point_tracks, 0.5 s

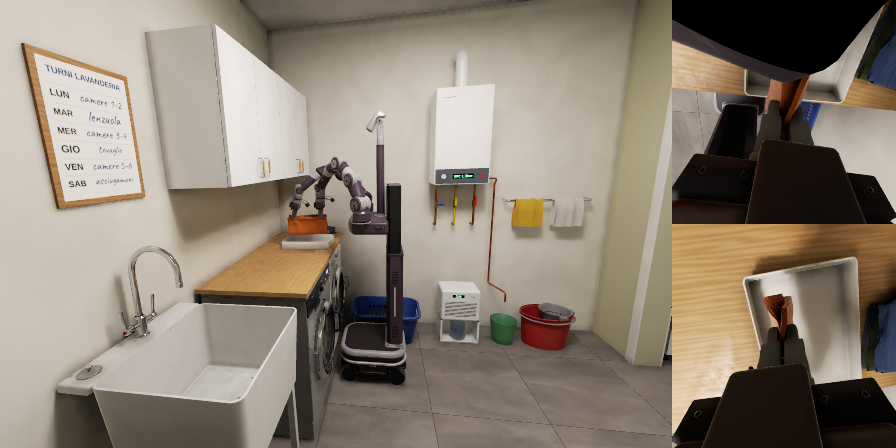R -314 -45 2232, -22 91 36, 14 -33 93, 8. L -110 -47 2202, 2 94 34, 16 -34 93, 12. Base. Camera 1484, -3 -98 -19
0: (295.6, 201.9, 2.189)
1: (292.2, 217.5, 2.219)
2: (293.2, 216.3, 2.245)
10: (319.4, 200.8, 2.160)
11: (320.5, 215.9, 2.216)
12: (319.6, 217.3, 2.187)
base: (0.000, 0.000, 0.000)

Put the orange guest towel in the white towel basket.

0: (296.0, 201.8, 2.234)
1: (292.8, 217.0, 2.267)
2: (293.7, 215.9, 2.291)
10: (319.5, 200.6, 2.206)
11: (320.5, 215.4, 2.261)
12: (319.8, 216.6, 2.236)
